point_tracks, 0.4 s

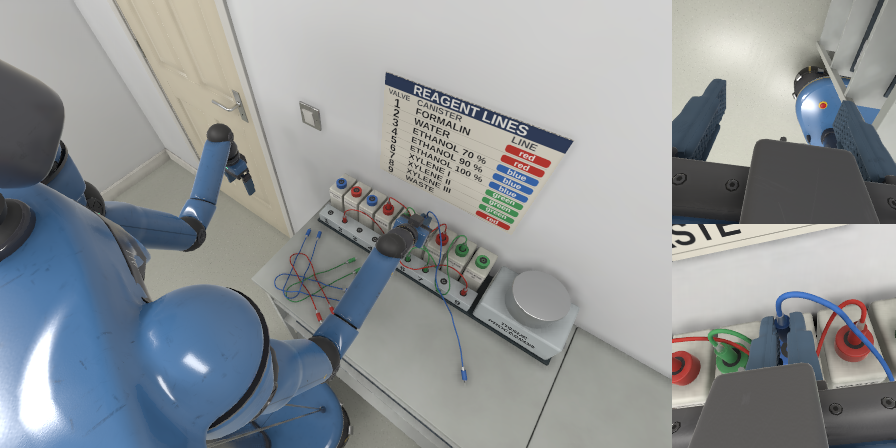R 268 -12 1032, 58 -32 75, 78 48 -39, 12. L -340 -142 1226, 6 57 82, 78 48 -39, 94. Base. Camera 1065, -6 -57 -82
0: (407.0, 232.7, 0.941)
1: (419.0, 216.7, 1.038)
2: (428.3, 221.7, 1.026)
10: (229.9, 159.3, 1.128)
11: (251.2, 190.6, 1.204)
12: (229.9, 176.6, 1.249)
base: (0.000, 0.000, 0.000)

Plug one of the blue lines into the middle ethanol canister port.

0: (407.0, 232.7, 0.941)
1: (420.7, 217.6, 1.036)
2: (426.6, 220.8, 1.028)
10: (229.8, 159.4, 1.128)
11: (251.1, 190.6, 1.204)
12: (229.8, 176.7, 1.249)
